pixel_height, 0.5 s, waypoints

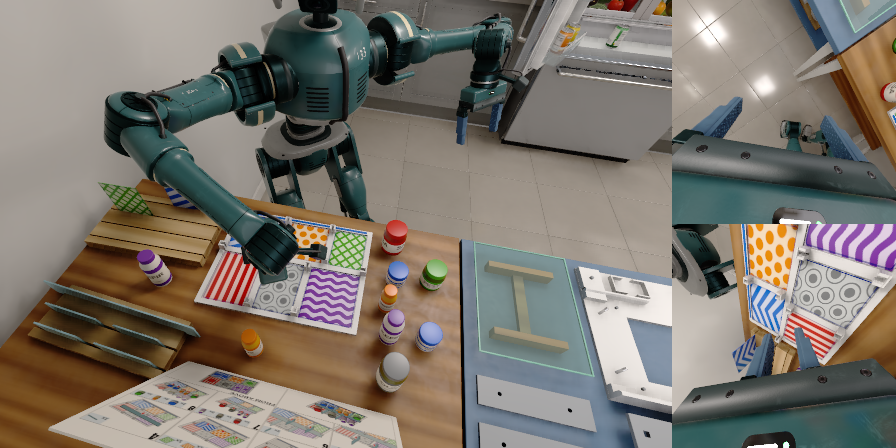R -125 575 379, -22 82 52, 21 56 -80, 30. L 391 526 733, 15 95 -26, -86 0 -51, 110. Base. Camera 710, 3 78 62, 100 -3 0

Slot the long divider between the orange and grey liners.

R169273127460536495500 L477132185500500500500 B500500500
